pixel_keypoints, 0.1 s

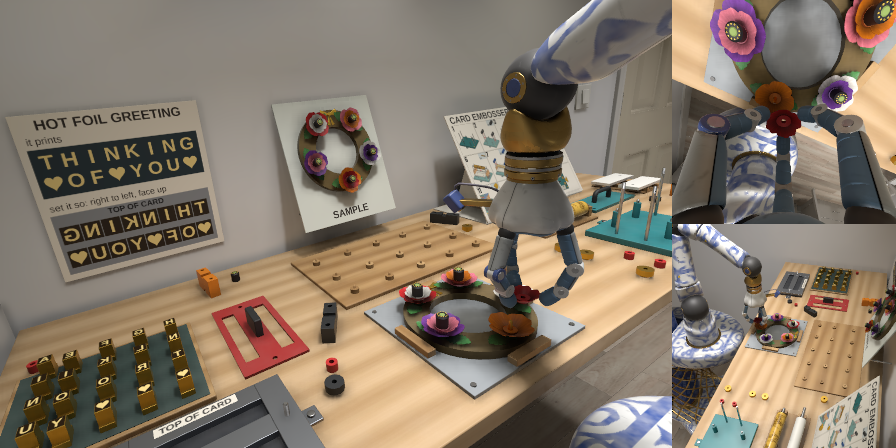R 244 86 490, 10 94 32, 88 -24 42, 36, tips 0 -27 146, 23 13 146, -23 12 147. Base. Camera 344, -9 -94 -32

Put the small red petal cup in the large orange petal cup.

R691465500672606502698588498t500501500i498499500m502499500 B500500500
